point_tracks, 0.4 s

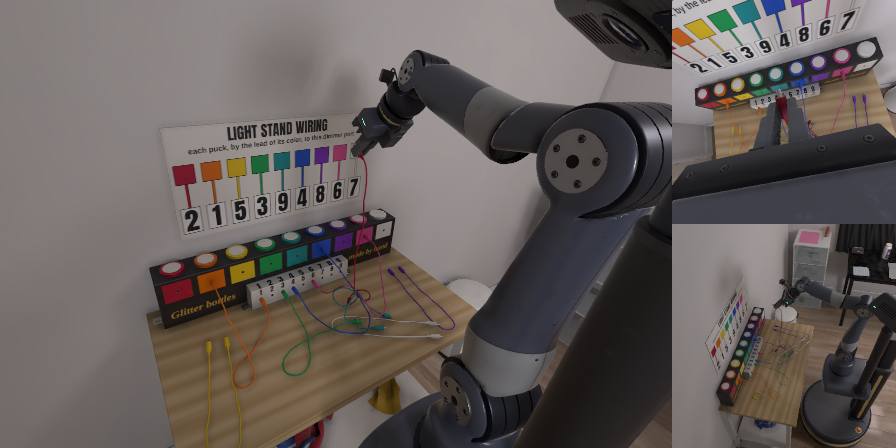R 53 -164 760, -42 37 83, 82 -23 52, 12. Base. Camera 712, 5 -87 -49
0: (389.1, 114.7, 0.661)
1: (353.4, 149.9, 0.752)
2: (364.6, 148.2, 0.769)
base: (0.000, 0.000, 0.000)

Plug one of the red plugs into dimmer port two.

0: (421.9, 45.5, 0.570)
1: (380.6, 85.6, 0.674)
2: (389.3, 85.6, 0.683)
